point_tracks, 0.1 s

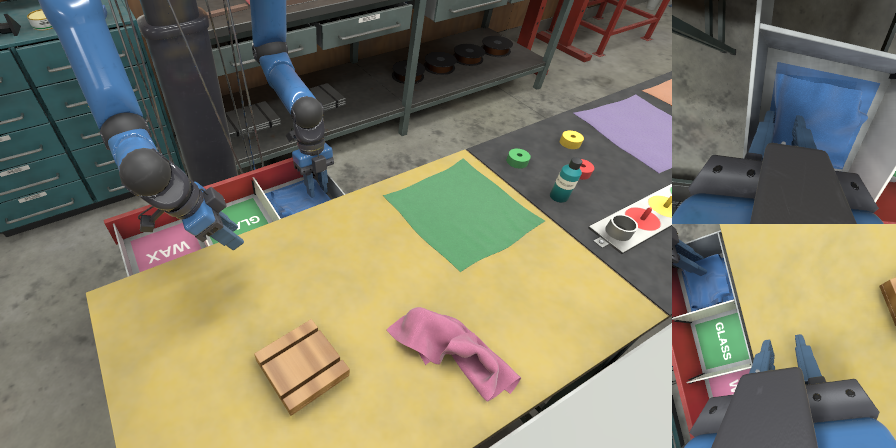R -205 22 871, 43 46 78, 41 67 -62, 32. L -52 -95 1206, 8 79 61, -87 35 -34, 29. Base. Camera 1564, 0 -68 -73
0: (189.2, 203.7, 0.778)
1: (227.5, 225.1, 0.888)
2: (234.3, 243.2, 0.855)
10: (311.1, 149.2, 1.132)
11: (308.1, 191.2, 1.198)
12: (323.9, 185.4, 1.214)
base: (0.000, 0.000, 0.000)

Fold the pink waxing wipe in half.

0: (189.2, 203.7, 0.778)
1: (227.5, 225.1, 0.888)
2: (234.4, 243.3, 0.855)
10: (310.9, 145.7, 1.124)
11: (307.9, 188.1, 1.189)
12: (323.8, 182.3, 1.206)
